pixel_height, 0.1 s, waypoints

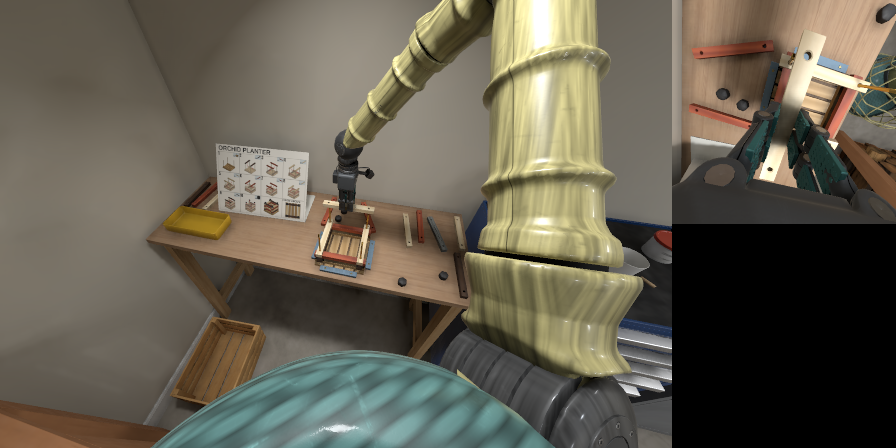R 40 584 666, 1 100 0, -23 0 -97, 21. Base. Head -27 46. Camera 782, 0 72 69, 100 0 0

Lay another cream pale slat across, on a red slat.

R346202194500500500479 B500500501
